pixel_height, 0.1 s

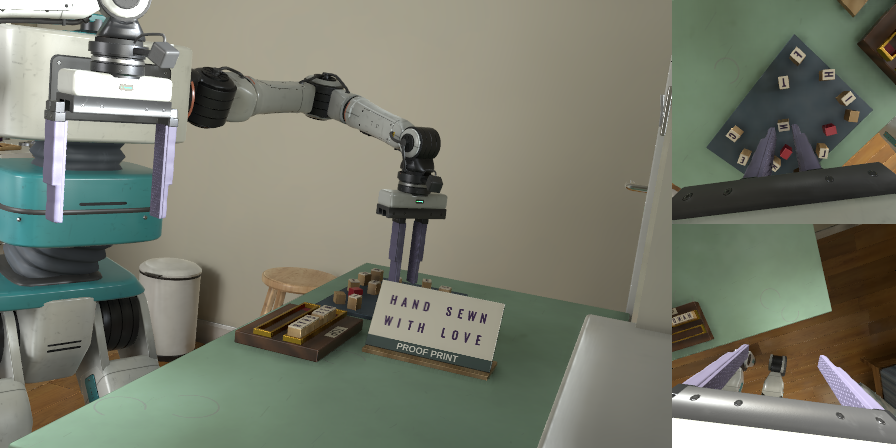R -262 191 1004, 0 100 0, -73 0 -68, 128. L 171 363 1547, 0 100 0, -89 0 -45, 30. Base. Camera 418, 2 17 98, 99 -11 0

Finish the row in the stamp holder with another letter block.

R108209227 L401281044 B500500500
